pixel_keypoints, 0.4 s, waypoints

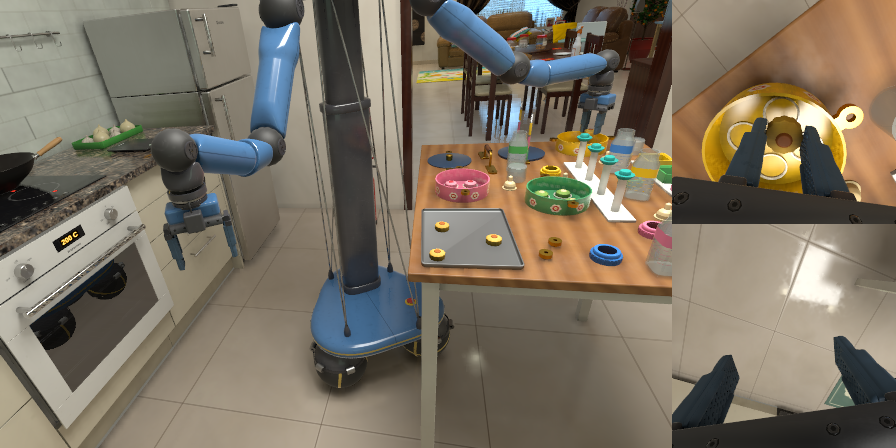R -262 64 786, 10 87 48, 94 -24 23, 94. L 906 -337 1368, 10 87 48, 53 36 -77, 35. Base. Camera 519, -10 -87 -48

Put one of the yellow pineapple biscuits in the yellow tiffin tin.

R355467500 L756323516755375518743372512 B500500500
